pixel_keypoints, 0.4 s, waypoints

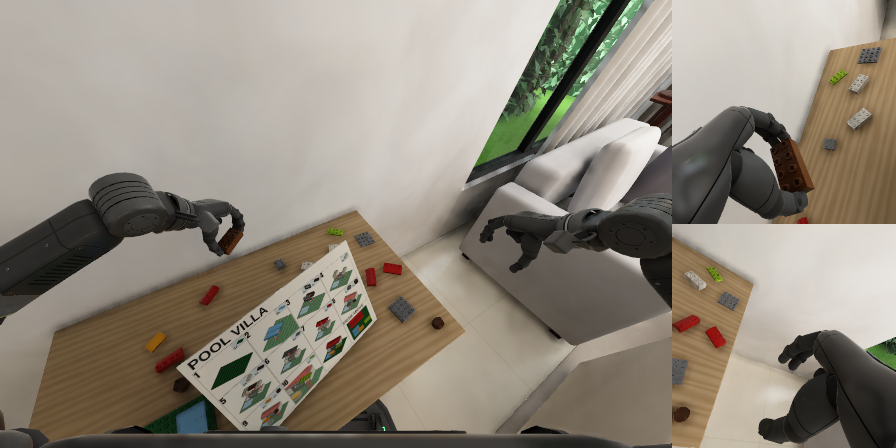R 372 62 506, 0 68 74, -26 -71 65, 69, tips 15 5 124, 24 89 126, 6 89 125, -10 40 66, -22 39 59. L -254 34 531, 0 68 74, -26 71 -65, 58, tips 15 -9 124, 24 -82 125, 7 -82 125, -10 -42 56, -22 -41 51. Base. Head 0 47. Camera 725, 0 -68 -73

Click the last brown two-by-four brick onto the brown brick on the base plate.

R697483500679566496648516504t500501500i500500500m500501500r500501499l500500499 L372463502385535511400505493t501478498i499511499m500510498r501501501l501501500 B500499571
